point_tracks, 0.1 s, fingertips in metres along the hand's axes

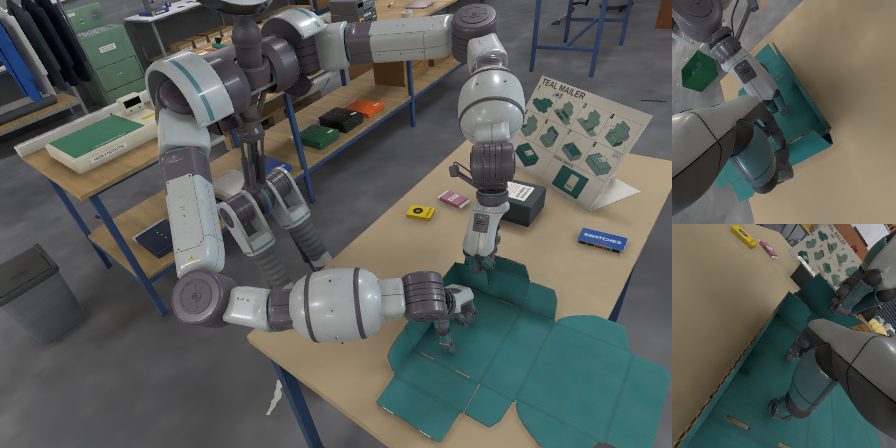R 288 251 1014, 30 81 50, 61 -56 56, 51, tips 20 8 152, 21 104 154, 8 54 91. L 369 81 1034, 50 51 70, 44 -84 30, 0, tips 25 -43 132, 28 -71 134, 9 -55 80. Base. Camera 1673, -17 -78 -60
0: (449.4, 292.4, 0.954)
1: (451.0, 340.8, 0.994)
2: (464.7, 319.6, 1.033)
3 thumb: (0.020, 0.008, 0.152)
4 index: (0.021, 0.104, 0.154)
5 middle: (0.008, 0.054, 0.091)
10: (475.6, 231.9, 0.950)
11: (490.8, 253.4, 1.037)
12: (488.0, 260.7, 1.031)
13 thumb: (0.025, -0.043, 0.132)
14 index: (0.028, -0.071, 0.134)
15 middle: (0.009, -0.055, 0.080)
base: (0.000, 0.000, 0.000)

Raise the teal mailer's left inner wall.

0: (450.0, 301.1, 0.967)
1: (451.3, 348.0, 1.009)
2: (464.1, 327.7, 1.047)
3 thumb: (0.021, 0.012, 0.154)
4 index: (0.022, 0.104, 0.155)
5 middle: (0.009, 0.054, 0.090)
10: (481.0, 220.5, 0.944)
11: (494.2, 246.6, 1.028)
12: (490.2, 255.5, 1.019)
13 thumb: (0.024, -0.037, 0.132)
14 index: (0.027, -0.076, 0.135)
15 middle: (0.009, -0.055, 0.086)
